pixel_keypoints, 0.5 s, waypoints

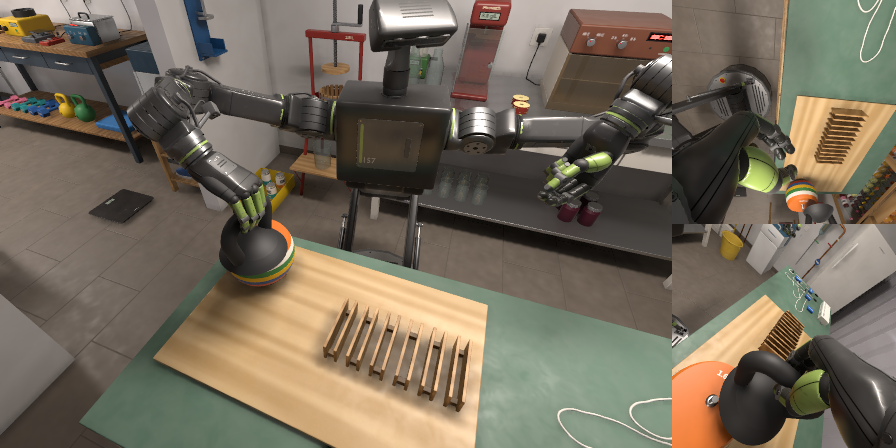R -163 -9 616, 5 78 63, 95 16 -27, 0, tips 16 40 122, 21 56 124, 4 49 123, -12 53 121, -27 64 109. L 377 -57 577, -88 48 -3, -28 -57 -77, 12, tips 15 -33 124, 24 -61 126, 7 -61 125, -10 -40 66, -22 -40 59. Base. Camera 637, -1 -74 -67

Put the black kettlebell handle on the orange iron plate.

R397375584407457574416458575t503528486i499481492m500497498r500496498l500499500 L770401500714439497710460504t500500500i501500500m499500500r500500500l500500500 B500500500
